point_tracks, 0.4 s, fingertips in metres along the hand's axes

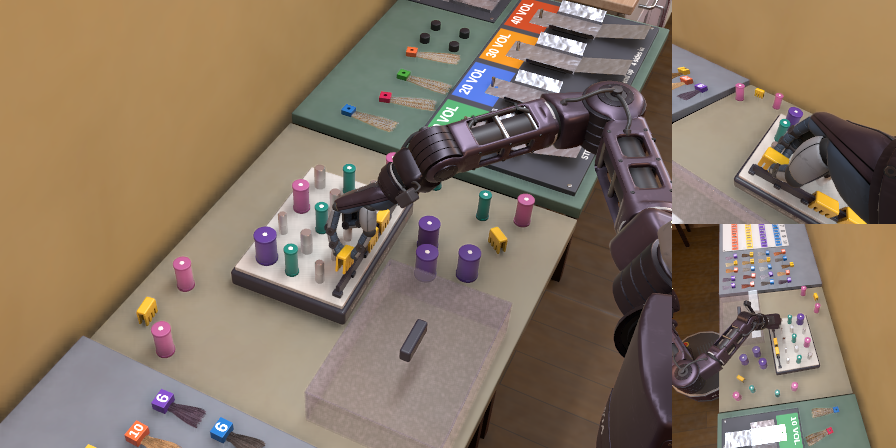R 16 38 1300, -17 91 38, -91 -29 29, 11, tips 13 27 104, 19 51 105, 5 50 105, -9 35 47, -18 35 43. Base. Camera 1049, -1 -71 -70
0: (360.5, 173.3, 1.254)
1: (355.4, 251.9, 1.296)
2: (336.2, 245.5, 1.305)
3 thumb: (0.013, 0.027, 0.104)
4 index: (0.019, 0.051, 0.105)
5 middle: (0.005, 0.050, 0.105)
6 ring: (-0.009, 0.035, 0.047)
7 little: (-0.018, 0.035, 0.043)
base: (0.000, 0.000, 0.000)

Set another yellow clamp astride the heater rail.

0: (359.9, 176.4, 1.258)
1: (351.8, 253.6, 1.301)
2: (339.5, 249.5, 1.307)
3 thumb: (0.013, 0.039, 0.100)
4 index: (0.019, 0.046, 0.104)
5 middle: (0.005, 0.044, 0.102)
